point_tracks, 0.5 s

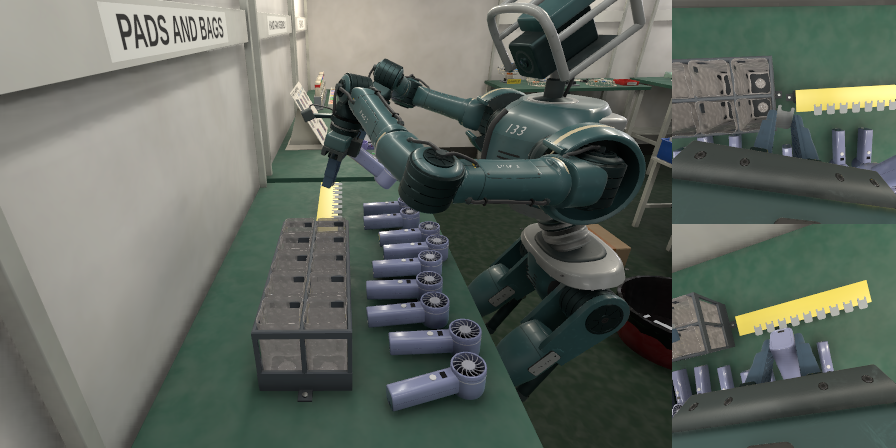R 48 -203 1088, -40 81 42, 5 -44 90, 29. L -15 -102 925, -26 82 51, 28 -44 85, 22. Base. Camera 1351, -2 -89 -45
0: (372.1, 106.7, 1.037)
1: (352.6, 150.7, 1.065)
2: (352.8, 145.7, 1.110)
10: (342.8, 130.2, 0.864)
11: (331.2, 175.9, 0.943)
12: (325.8, 182.1, 0.907)
base: (0.000, 0.000, 0.000)

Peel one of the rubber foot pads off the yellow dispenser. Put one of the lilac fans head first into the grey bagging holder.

0: (379.7, 87.0, 0.918)
1: (347.0, 130.2, 0.944)
2: (347.2, 126.4, 0.980)
10: (331.0, 140.3, 0.791)
11: (320.3, 189.4, 0.868)
12: (313.9, 195.5, 0.838)
